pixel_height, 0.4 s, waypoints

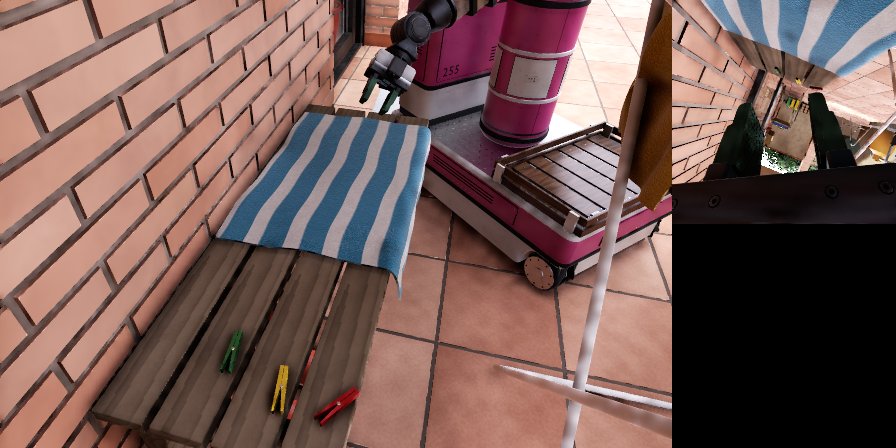R 86 455 951, -44 60 -66, 86 50 -12, 40. Camera 623, 0 65 76, 100 0 0

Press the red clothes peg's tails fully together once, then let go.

R392130157534471525500
